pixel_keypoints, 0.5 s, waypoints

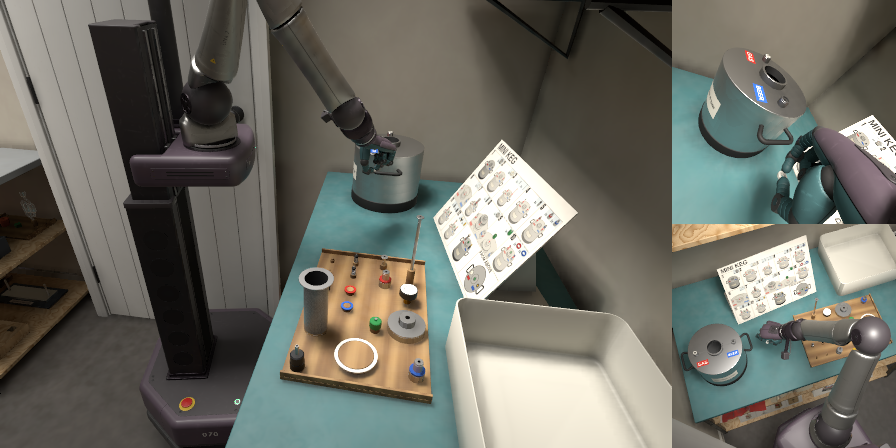R 106 -141 1093, 5 81 58, 71 -44 56, 1, tips 18 35 105, 18 57 109, 6 45 63, -10 43 56, -22 42 51. Base. Camera 1394, 4 -86 -51

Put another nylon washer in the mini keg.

R555319571552381570555378565t500503499i501494496m500500500r500500500l500500500 B500500500
